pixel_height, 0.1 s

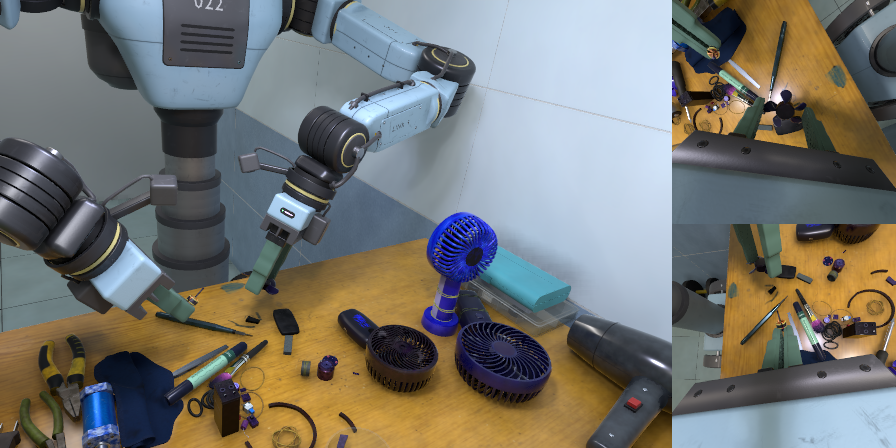R -143 324 432, 46 78 43, 69 0 -72, 3. L -61 335 530, -36 91 -21, 18 29 94, 53. Camera 405, 5 42 91, 99 -12 0

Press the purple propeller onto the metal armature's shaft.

R194304079503500497497 L264275078497486512490
